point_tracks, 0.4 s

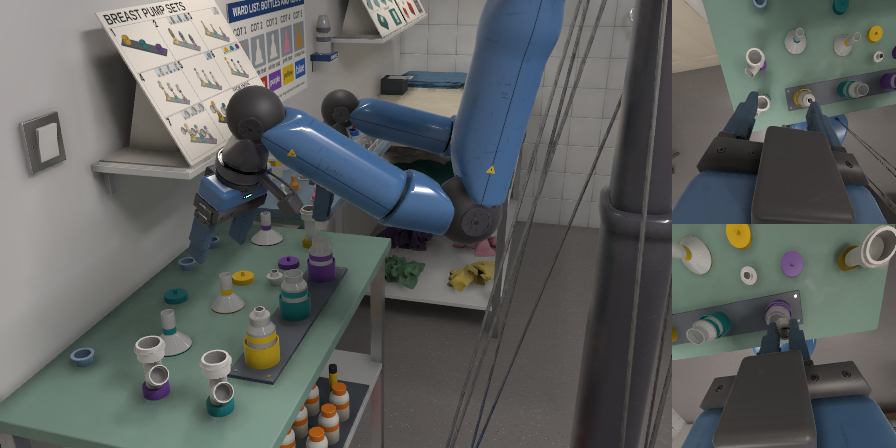R -30 -25 1392, -17 88 44, 30 -38 87, 17. L -174 27 991, -32 74 59, 61 -32 73, 70. Base. Camera 1485, -2 -92 -39
0: (330.5, 157.6, 1.339)
1: (317.9, 214.4, 1.376)
2: (323.5, 207.9, 1.408)
10: (236.1, 177.6, 0.921)
11: (239.3, 231.4, 1.024)
12: (194.2, 252.0, 0.959)
base: (0.000, 0.000, 0.000)

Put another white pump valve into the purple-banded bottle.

0: (327.9, 164.4, 1.330)
1: (315.6, 220.9, 1.369)
2: (320.5, 215.1, 1.397)
10: (235.8, 177.6, 0.921)
11: (239.1, 231.3, 1.024)
12: (193.9, 252.0, 0.958)
